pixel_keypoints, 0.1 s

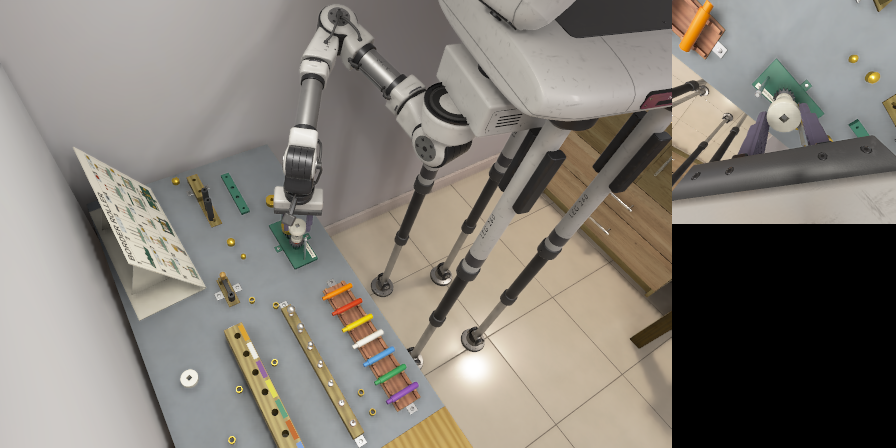R -96 4 1166, -9 59 80, -100 -4 -8, 43. Base. Camera 1056, 10 -58 -81

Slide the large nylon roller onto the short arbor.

R462460508471506507450504508 B500500500
